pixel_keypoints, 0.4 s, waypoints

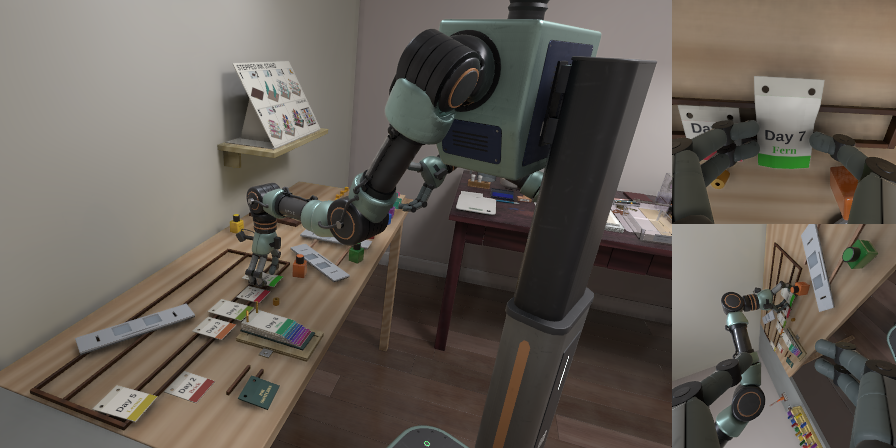R 168 -80 1158, -83 55 -12, 45 78 42, 67, tips 0 -43 142, 12 41 143, -12 41 143. L -191 151 1175, -5 92 38, 34 -34 88, 49, tips 0 34 133, 12 -32 131, -12 -32 131. Base. Camera 615, 5 -92 -39

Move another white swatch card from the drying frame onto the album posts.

R597419500556436502566472499t500500500i500500499m500500500 L429499486434554484423568489t500499500i500501500m500502500 B500500500
